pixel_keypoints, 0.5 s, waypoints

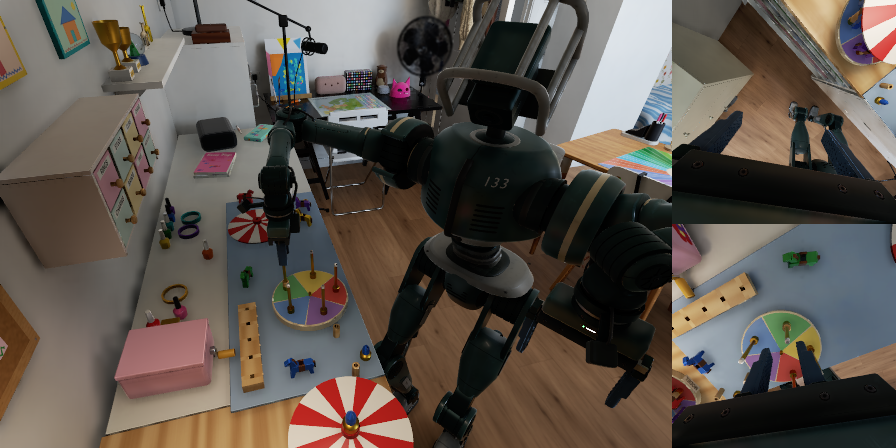R -129 77 916, 0 82 57, -3 -57 82, 34. L 329 206 528, 1 82 58, -70 -41 58, 110. Base. Camera 744, -1 -82 -58

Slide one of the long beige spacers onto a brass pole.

R463492431462567437469544438 L761628500 B500500500
